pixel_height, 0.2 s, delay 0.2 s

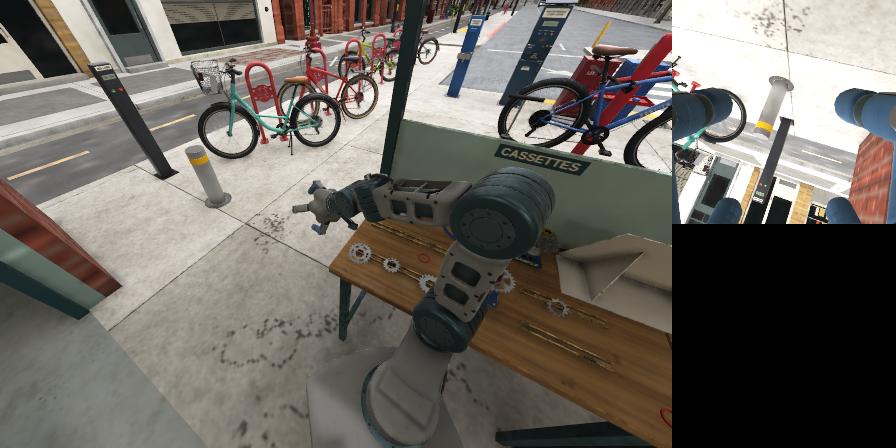R -76 500 569, -46 65 60, -88 -26 -39, 100, tips 0 -60 157, 59 0 158, 0 59 158, -59 0 158. Base. Head -12 45. Camera 719, 0 71 71, 100 0 0

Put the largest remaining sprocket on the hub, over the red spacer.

R312208220500500500501t500500500i500500500m500500500r500500500 B559496428
